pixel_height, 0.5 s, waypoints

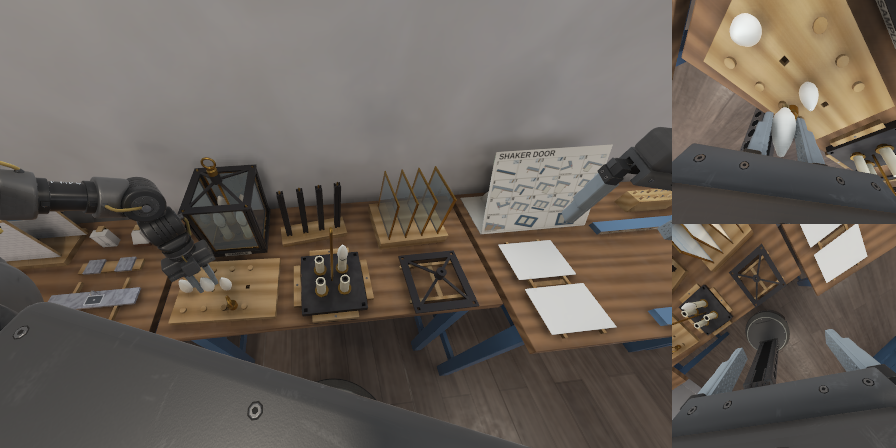R 392 267 215, 0 100 0, 97 0 -25, 110. L -362 657 301, 19 95 -25, 81 0 59, 30. Base. Head 14 52. Camera 773, 0 79 62, 100 0 0

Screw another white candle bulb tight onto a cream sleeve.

R621219506500500500500 L247289190499567500495 B500500500
